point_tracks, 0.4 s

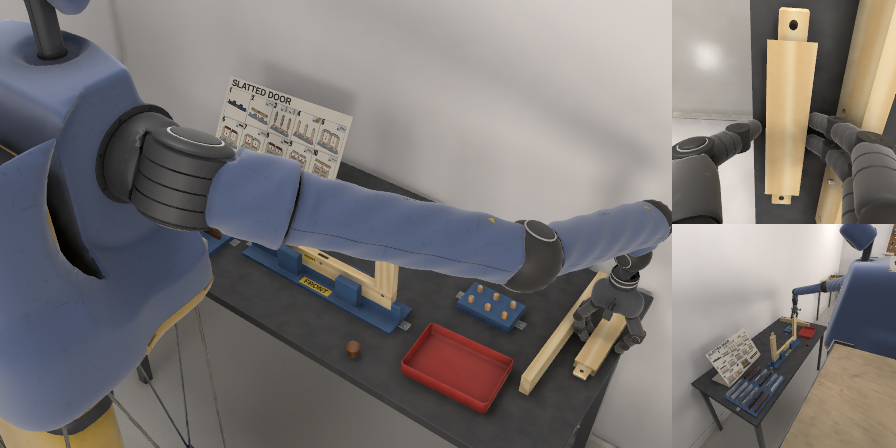R 622 264 1755, 0 77 64, -79 -39 47, 56, tips 0 -40 176, 15 39 178, -15 38 178. Base. Camera 1331, 0 -77 -64
0: (615.4, 300.4, 1.679)
1: (619.0, 344.6, 1.737)
2: (587.5, 329.5, 1.773)
3: (0.000, -0.040, 0.176)
4: (0.015, 0.039, 0.178)
5: (-0.015, 0.038, 0.178)
base: (0.000, 0.000, 0.000)

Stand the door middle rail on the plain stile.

0: (614.9, 300.4, 1.679)
1: (616.3, 343.4, 1.740)
2: (589.5, 330.7, 1.771)
3: (0.000, -0.032, 0.176)
4: (0.015, 0.031, 0.178)
5: (-0.015, 0.031, 0.178)
base: (0.000, 0.000, 0.001)
